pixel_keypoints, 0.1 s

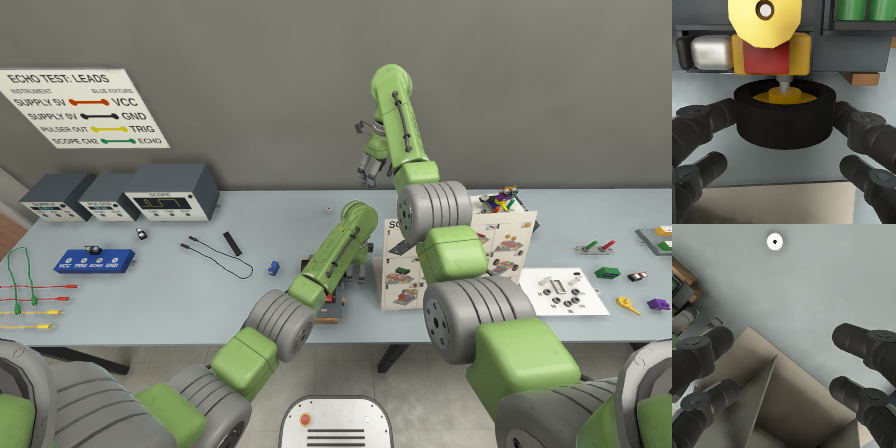R 120 -140 766, 0 62 79, 68 -58 46, 57, tips 19 -37 146, 18 37 146, -18 37 146, -18 -37 146. L 58 141 848, 1 62 79, 2 -79 62, 50, tips 19 33 146, 18 -33 148, -18 -44 147, -18 45 147. Base. Head 0 52. Camera 1604, 0 -62 -79

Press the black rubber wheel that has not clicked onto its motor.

R546374500t500500500i500501500m500501500r500500500 L517533500516552495516575506t500492499i500510498m500500500r500500500 B500500500
